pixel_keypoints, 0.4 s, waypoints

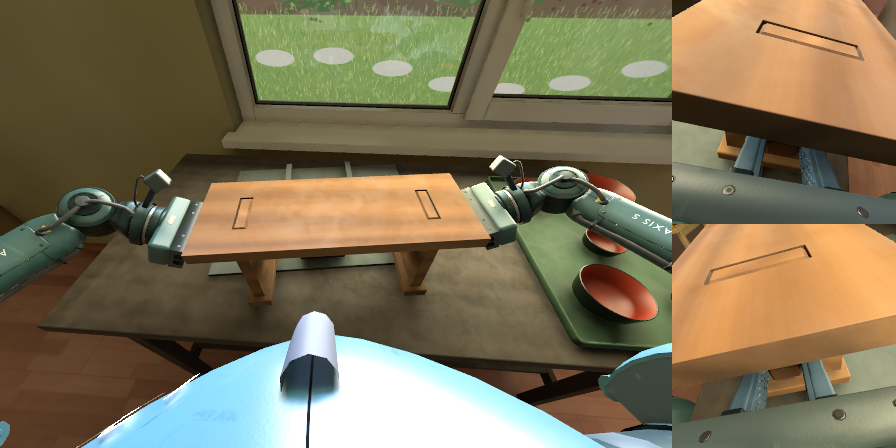R 179 16 471, -89 34 29, -7 -73 68, 30. L -176 35 453, 89 25 38, 8 73 -68, 30. Base. Camera 477, 0 -68 -74

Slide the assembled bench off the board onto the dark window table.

R710517397633559424628545385 L337550390420580420421564379 B500500500
